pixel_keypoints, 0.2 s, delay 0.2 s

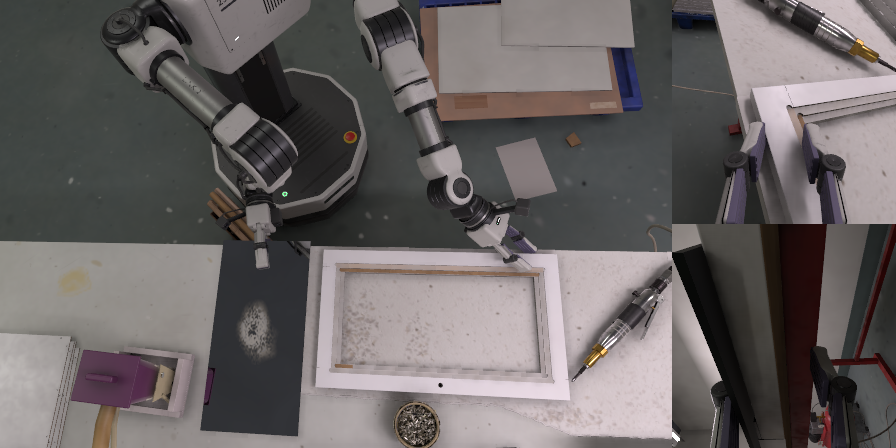R -158 91 1131, 14 93 -35, 12 33 94, 46. L 382 66 1027, 76 59 27, -42 76 -49, 33. Camera 1055, -11 -32 -94

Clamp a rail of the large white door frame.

R426460514428526519434537513 L646495501684560504689536499
